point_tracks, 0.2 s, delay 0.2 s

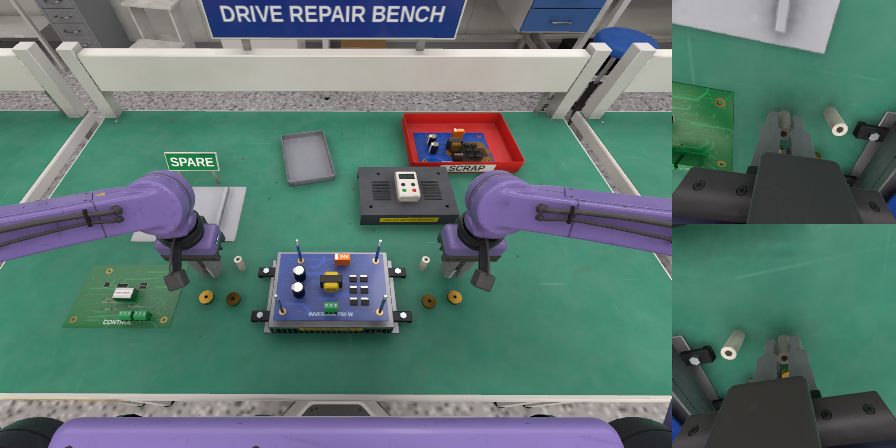R 231 88 599, 0 57 82, 100 0 0, 14. L -249 86 600, 0 56 83, 100 0 0, 14. Base. Head 0 56. Camera 573, 0 -57 -82
0: (474.8, 234.7, 0.501)
1: (443.2, 267.4, 0.599)
2: (460.4, 267.5, 0.599)
10: (184.6, 234.3, 0.501)
11: (218.1, 266.6, 0.600)
12: (201.0, 266.6, 0.600)
base: (0.000, 0.000, 0.000)
head: (0.000, 0.969)

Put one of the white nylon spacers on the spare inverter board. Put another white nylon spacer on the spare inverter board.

0: (481.9, 224.9, 0.477)
1: (449.3, 260.7, 0.575)
2: (464.3, 260.8, 0.575)
10: (175.1, 221.6, 0.471)
11: (210.5, 257.9, 0.570)
12: (195.4, 257.9, 0.570)
head: (-0.001, 0.969)
